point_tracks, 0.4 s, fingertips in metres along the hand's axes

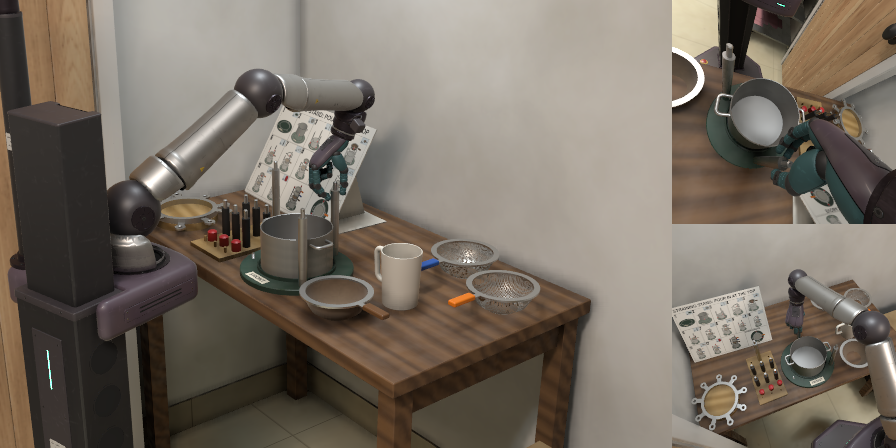R -5 -75 2285, 24 89 38, -96 28 -4, 22, tips 15 28 125, 24 65 125, 6 65 125, -10 40 66, -22 39 59. Base. Camera 937, 1 -93 -36
0: (320.5, 144.7, 2.239)
1: (341.6, 188.7, 2.286)
2: (324.6, 193.7, 2.284)
3 thumb: (0.015, 0.028, 0.125)
4 index: (0.024, 0.065, 0.125)
5 middle: (0.006, 0.065, 0.125)
6 ring: (-0.010, 0.040, 0.066)
7 little: (-0.022, 0.039, 0.059)
base: (0.000, 0.000, 0.000)

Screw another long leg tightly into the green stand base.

0: (320.4, 144.7, 2.239)
1: (339.9, 189.2, 2.286)
2: (326.3, 193.2, 2.285)
3 thumb: (0.015, 0.030, 0.124)
4 index: (0.024, 0.058, 0.125)
5 middle: (0.006, 0.060, 0.125)
7 little: (-0.021, 0.039, 0.059)
